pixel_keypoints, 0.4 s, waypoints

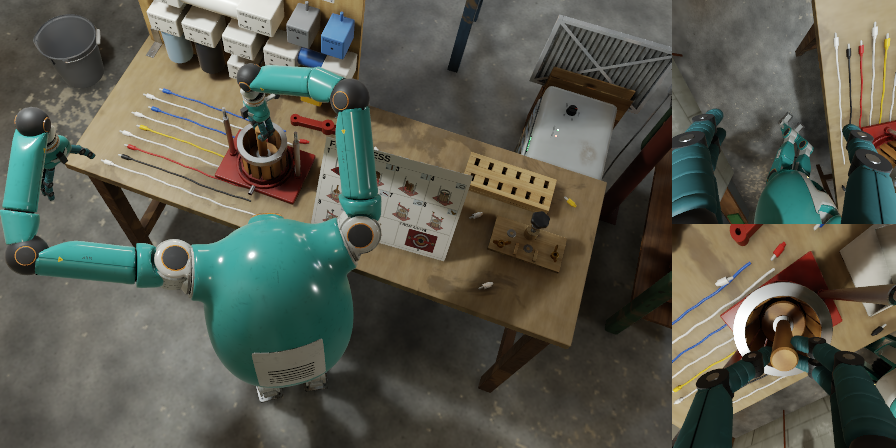R -221 -273 1865, 0 45 89, 64 68 -35, 17, tips 0 -19 145, 12 15 147, -12 15 146. L -694 -130 1663, -3 42 91, 61 -71 35, 126, tips 0 75 145, 12 -74 147, -12 -74 147. Base. Camera 1771, 3 -44 -90

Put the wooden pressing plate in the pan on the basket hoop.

R419321500421355498426363501t500528486i500477490m500478490 L217388501255396501213453501
